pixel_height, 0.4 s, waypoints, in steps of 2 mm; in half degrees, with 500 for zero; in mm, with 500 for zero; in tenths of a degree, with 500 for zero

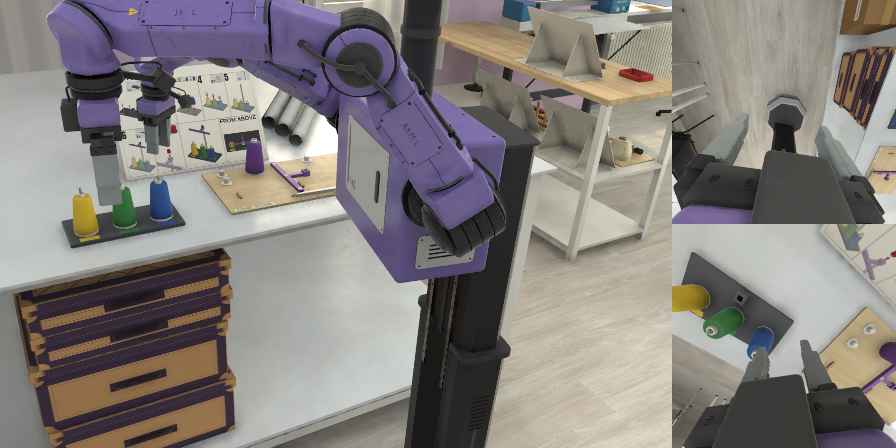R -410 635 1547, -4 100 1, 28 0 96, 45. L -298 402 848, 0 100 0, -31 0 95, 94. Base. Camera 1689, 2 48 88, 100 -4 0

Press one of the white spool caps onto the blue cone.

R196141518500501499493 L108178644 B500500500
